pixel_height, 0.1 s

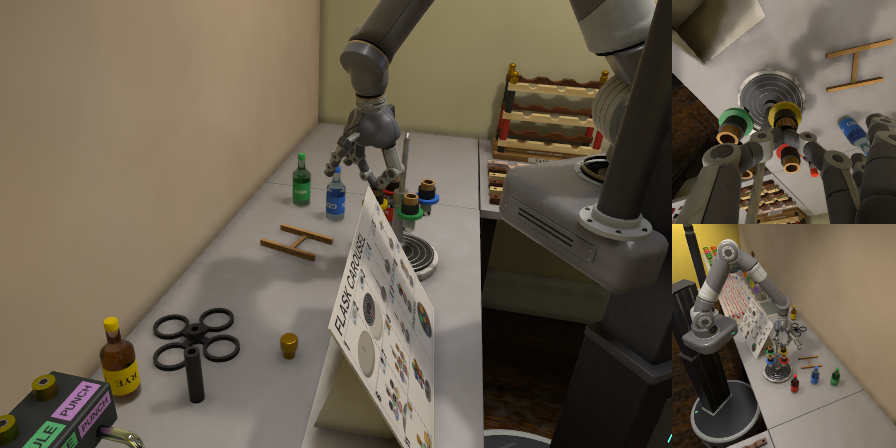R 102 448 1049, 14 98 17, -74 -2 68, 0, tips 0 -11 172, 30 111 168, 0 7 175, -30 107 170. Base. Camera 660, 2 47 88, 100 -3 0

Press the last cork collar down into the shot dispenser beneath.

R375182208500500501500t500505499i500495503m500490495r500495503 B500500500
